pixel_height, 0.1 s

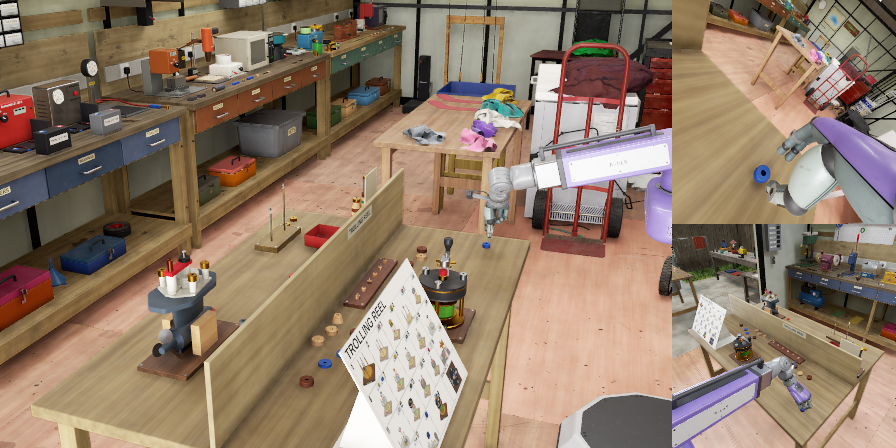R 484 849 2140, 0 100 0, 19 0 98, 36, tips 15 22 122, 24 73 123, 7 73 123, -9 31 78, -18 32 70. Base. Camera 907, 0 36 93, 100 0 0

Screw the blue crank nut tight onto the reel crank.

R487236036501499499501t500500500i500500500m500500500r500500499l500500500 B500500500
